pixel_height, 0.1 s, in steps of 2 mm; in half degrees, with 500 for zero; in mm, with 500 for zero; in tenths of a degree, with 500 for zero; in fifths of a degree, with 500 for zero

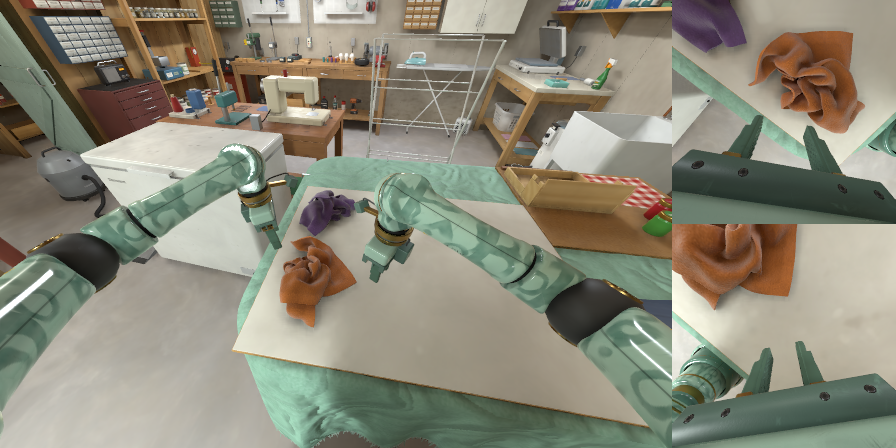R 99 427 318, -5 100 4, 62 -1 78, 33. L -159 427 429, 13 99 3, 30 -1 -95, 57. Base. Head 8 42. Camera 1371, 0 67 74, 100 0 0

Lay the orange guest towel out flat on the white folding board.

R368262471502514502505 L280227472502494496500 B500500500 E500500
